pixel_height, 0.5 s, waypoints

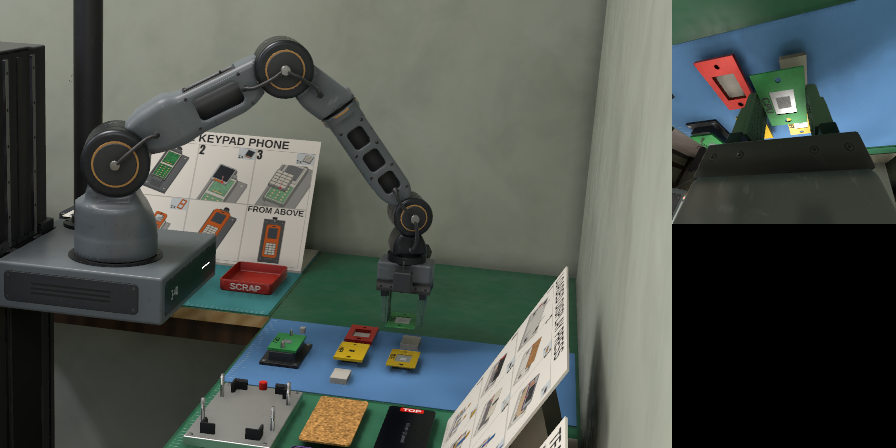R 154 635 1901, 1 100 0, 98 -1 -20, 50. Base. Camera 692, 1 24 97, 100 -5 0

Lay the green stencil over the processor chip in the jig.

R317319059500500501498 B500500500
